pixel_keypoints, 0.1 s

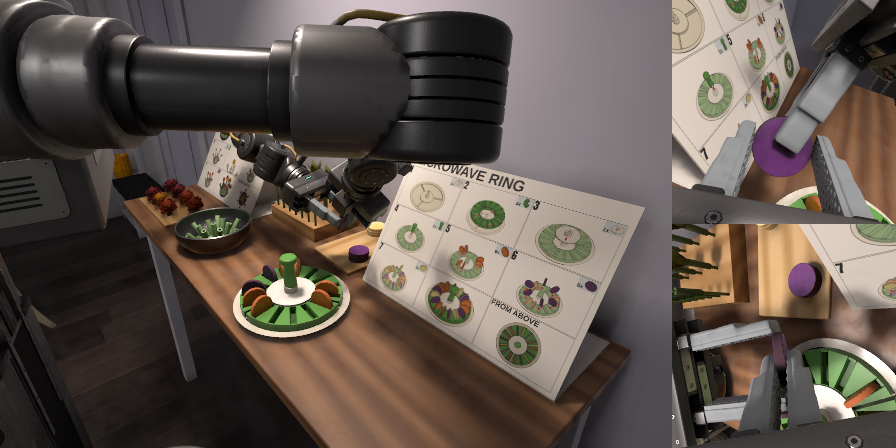R 24 -13 786, -14 42 90, 65 72 -24, 7. L 15 -17 801, 72 56 -40, -65 34 -68, 46. Base. Camera 497, -4 -90 -43

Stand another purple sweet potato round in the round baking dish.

R523442501508483500515494502 L465439500497493503516479498 B500500500
